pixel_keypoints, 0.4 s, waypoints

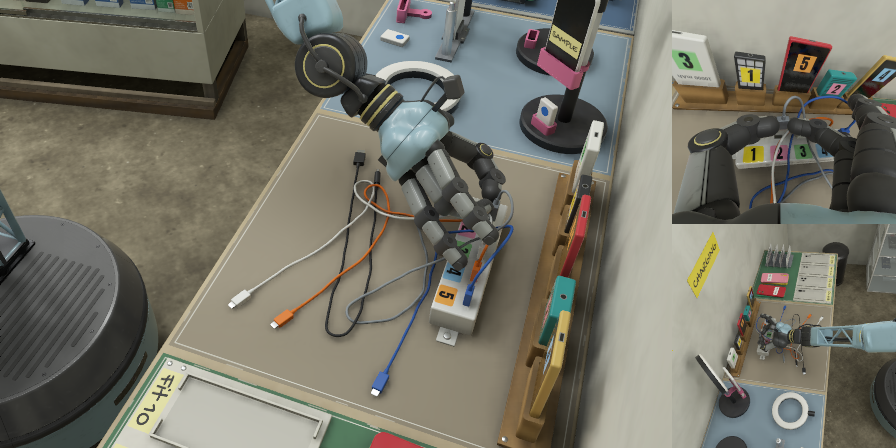R 203 -26 883, 75 66 -2, -47 52 -71, 9, tips 0 -18 159, 30 92 177, 0 14 161, -30 93 177. Camera 721, -1 -68 -73

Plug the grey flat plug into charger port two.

R584386505655469502650480509t500509495i500501499m500486492r500500499
